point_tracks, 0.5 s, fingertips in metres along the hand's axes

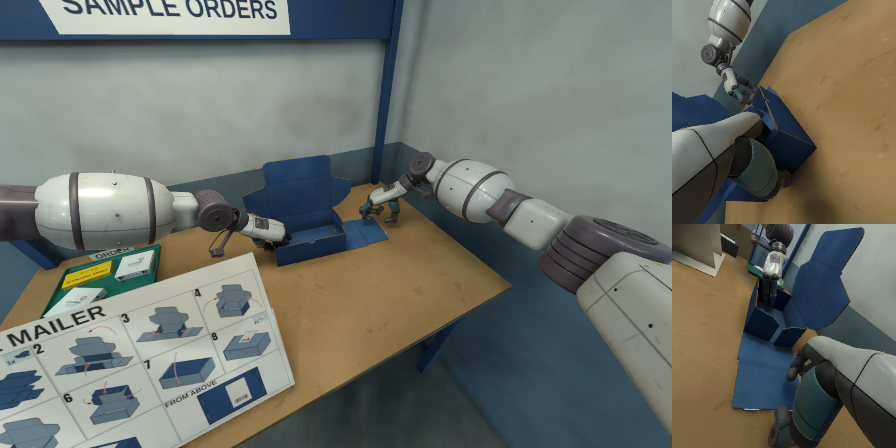R 157 -10 850, -7 76 64, -99 -13 4, 27, tips 24 25 133, 25 91 135, 8 54 92. L -205 79 749, -9 50 86, -97 16 -19, 3, tips 21 -49 152, 29 -73 153, 6 -73 153. Base. Head 3 40. Camera 567, 0 -77 -64
0: (382.9, 193.6, 0.773)
1: (382.4, 221.2, 0.849)
2: (370.1, 219.6, 0.851)
3 thumb: (0.024, 0.025, 0.133)
4 index: (0.025, 0.091, 0.135)
5 middle: (0.008, 0.054, 0.092)
10: (267.5, 229.3, 0.646)
11: (270.1, 247.1, 0.747)
12: (277.1, 245.9, 0.751)
13 thumb: (0.021, -0.049, 0.152)
14 index: (0.029, -0.073, 0.153)
15 middle: (0.006, -0.073, 0.153)
base: (0.000, 0.000, 0.000)
head: (0.051, 0.698)

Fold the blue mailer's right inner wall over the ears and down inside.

0: (379.8, 200.7, 0.796)
1: (379.6, 226.9, 0.873)
2: (367.7, 225.4, 0.874)
3 thumb: (0.024, 0.026, 0.133)
4 index: (0.025, 0.090, 0.135)
5 middle: (0.008, 0.054, 0.093)
10: (268.0, 231.4, 0.651)
11: (271.0, 248.7, 0.752)
12: (277.0, 247.7, 0.756)
13 thumb: (0.022, -0.076, 0.141)
14 index: (0.029, -0.058, 0.147)
15 middle: (0.006, -0.064, 0.150)
